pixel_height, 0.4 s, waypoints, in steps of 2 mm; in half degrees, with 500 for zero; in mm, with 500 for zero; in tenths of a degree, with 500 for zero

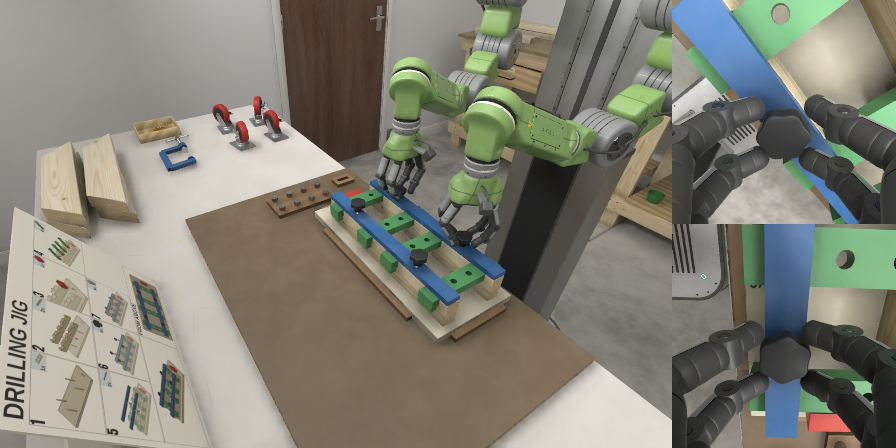R 146 497 784, 0 100 0, -82 -1 -57, 22, tips 19 -20 146, 18 19 146, -18 19 146, -18 -19 146. L 255 497 604, 0 100 0, -99 0 10, 24, tips 21 20 146, 18 -20 146, -18 -17 145, -18 18 145. Base. Camera 1481, -1 61 79, 100 1 0

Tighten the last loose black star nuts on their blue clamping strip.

R399180502500493499510t499496500i500506500m500506500r500494500 L465226502500492500509t498505501i500495501m500492501r500505502 B500500500
